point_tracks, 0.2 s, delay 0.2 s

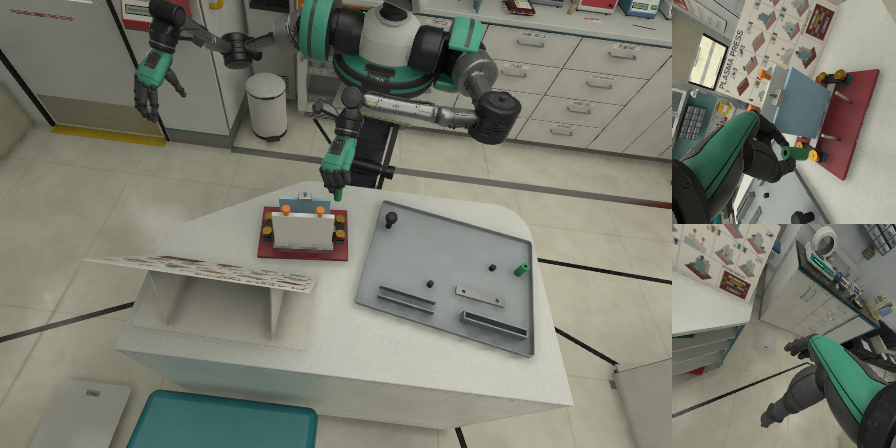R -456 -323 950, -8 54 84, -45 73 -51, 96, tips 15 -12 123, 21 106 124, 4 106 125, -13 107 122, -28 104 102. L 6 -95 916, 18 70 69, 55 -65 51, 8, tips 15 -31 125, 15 -61 126, 6 -45 63, -10 -43 56, -22 -42 51. Base. Camera 868, 8 -55 -83
0: (151.2, 63.3, 0.849)
1: (181.7, 92.7, 0.979)
2: (151.7, 116.4, 0.920)
3: (0.015, -0.012, 0.123)
4: (0.021, 0.106, 0.124)
5: (0.004, 0.106, 0.125)
6: (-0.013, 0.107, 0.122)
7: (-0.028, 0.104, 0.102)
10: (328.2, 147.9, 0.833)
11: (340.1, 183.5, 0.923)
12: (334.3, 189.8, 0.909)
13: (0.015, -0.031, 0.125)
14: (0.015, -0.061, 0.126)
15: (0.006, -0.045, 0.063)
16: (-0.010, -0.043, 0.056)
17: (-0.022, -0.042, 0.051)
base: (0.000, 0.000, 0.000)

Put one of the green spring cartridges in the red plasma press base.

0: (151.4, 63.3, 0.849)
1: (181.9, 92.6, 0.980)
2: (151.9, 116.3, 0.920)
10: (312.6, 151.6, 0.849)
11: (323.9, 187.4, 0.937)
12: (319.4, 191.8, 0.927)
13: (0.016, -0.039, 0.122)
14: (0.017, -0.053, 0.123)
17: (-0.021, -0.042, 0.051)
